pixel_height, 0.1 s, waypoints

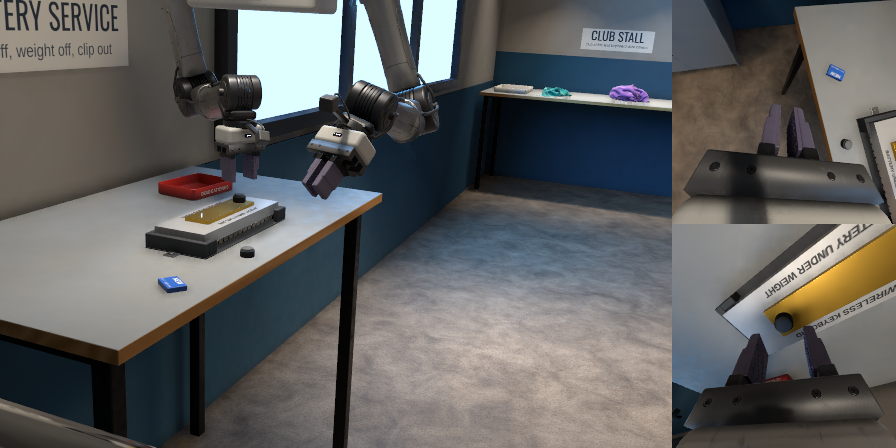R -190 330 1518, 0 100 0, -71 0 -70, 46. L -16 263 1147, -48 70 -52, -73 0 68, 12. Base. Camera 442, 1 27 96, 100 -5 0

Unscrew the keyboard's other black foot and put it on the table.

R239175108500499500500 L317185179 B500500500
